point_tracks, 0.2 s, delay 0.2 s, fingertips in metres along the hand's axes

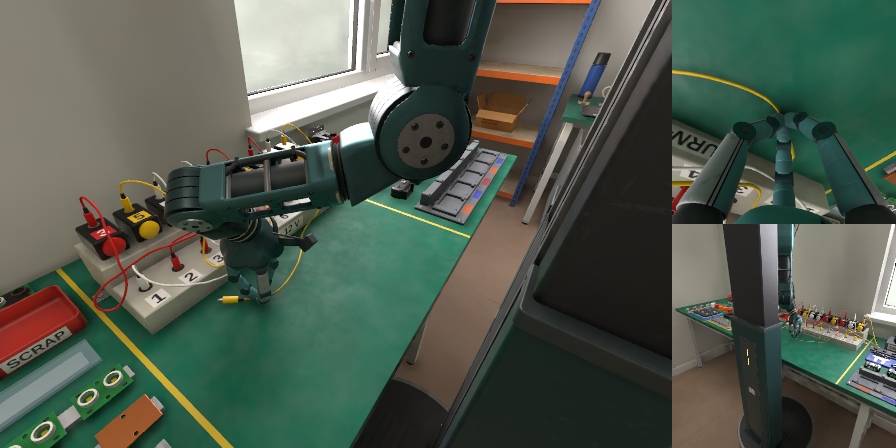R -137 123 553, -3 81 59, -51 49 -70, 0, tips 0 -6 154, 7 4 154, -7 4 155. Base. Camera 442, 2 -82 -58
0: (249.8, 239.6, 0.483)
1: (262.4, 287.9, 0.560)
2: (254.8, 295.1, 0.546)
3 thumb: (0.000, -0.006, 0.154)
4 index: (0.007, 0.004, 0.154)
5 middle: (-0.007, 0.004, 0.155)
base: (0.000, 0.000, 0.000)

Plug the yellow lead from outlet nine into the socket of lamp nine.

0: (252.0, 233.0, 0.465)
1: (265.7, 284.7, 0.541)
2: (257.2, 291.7, 0.528)
3 thumb: (0.000, -0.001, 0.150)
4 index: (0.001, 0.000, 0.149)
5 middle: (0.000, 0.000, 0.150)
